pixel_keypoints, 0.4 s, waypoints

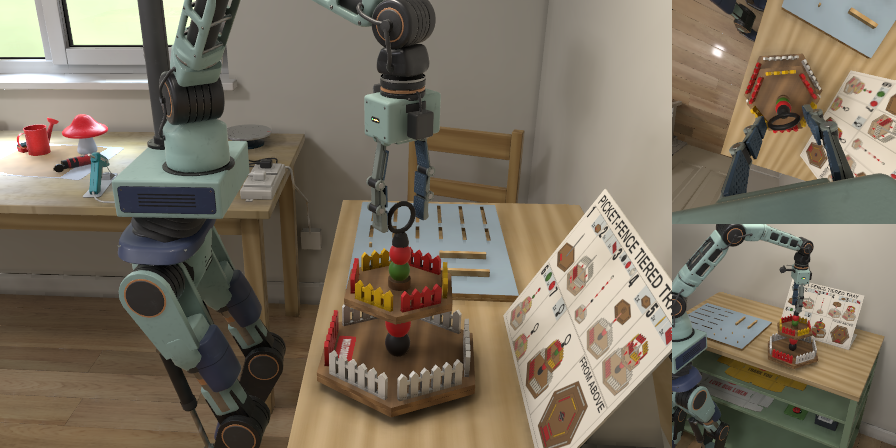R 99 -19 1047, 3 91 42, 83 -25 49, 65. Base. Camera 701, -2 -91 -41

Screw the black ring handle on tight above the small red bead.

R565367499545486508581474490 B500500500
